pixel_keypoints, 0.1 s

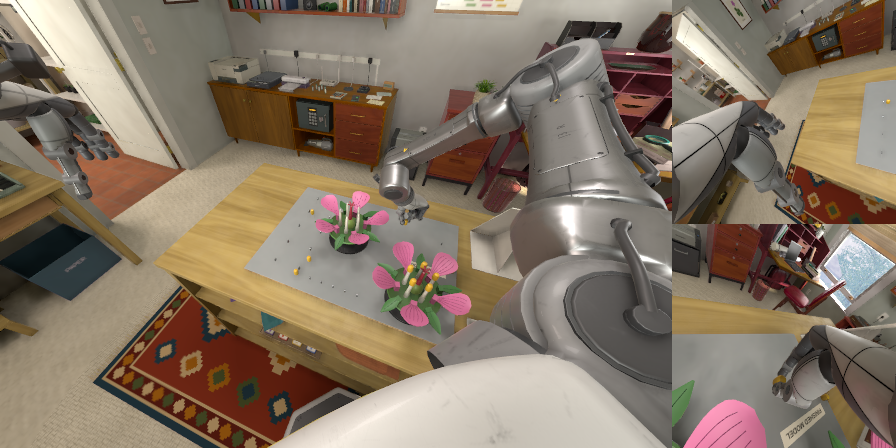R 250 -13 794, 0 68 74, 93 -28 26, 2, tips 16 36 134, 17 61 135, 7 48 71, -11 45 62. L -397 -92 373, 0 68 73, 42 66 -62, 104, tips 9 10 133, 25 -112 135, 6 -113 135, -11 -113 131. Base. Head -25 47. Camera 695, 0 -68 -73

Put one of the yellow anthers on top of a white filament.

R571438452561481459565480456t503528488i506472486m500500497r500501498 L190296501 B500500500 E500500
